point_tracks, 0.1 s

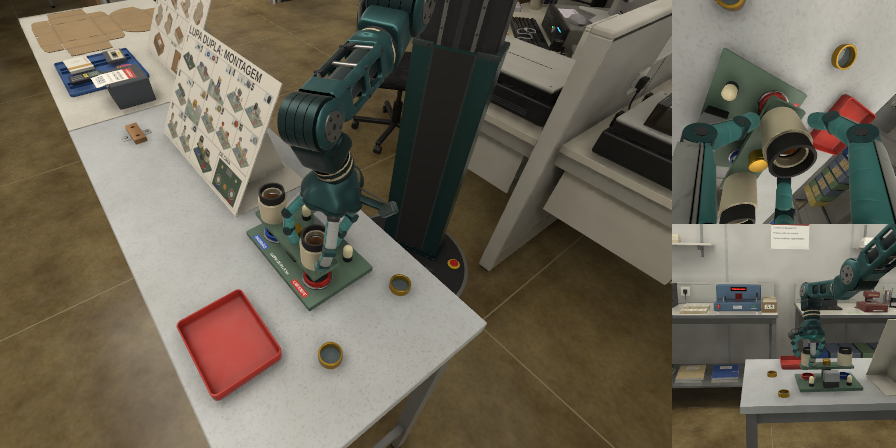R -32 39 632, -23 78 58, -74 24 -63, 65, tips 0 -41 152, 35 20 153, -35 20 152. Base. Camera 588, 1 -69 -73
0: (332.2, 186.6, 0.563)
1: (334.7, 239.0, 0.658)
2: (296.3, 252.9, 0.606)
3: (0.000, -0.041, 0.152)
4: (0.035, 0.020, 0.153)
5: (-0.035, 0.020, 0.152)
base: (0.000, 0.000, 0.000)

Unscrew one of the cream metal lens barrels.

0: (335.7, 193.5, 0.552)
1: (339.1, 247.5, 0.645)
2: (291.5, 244.4, 0.618)
3: (0.000, -0.040, 0.152)
4: (0.034, 0.020, 0.152)
5: (-0.035, 0.021, 0.152)
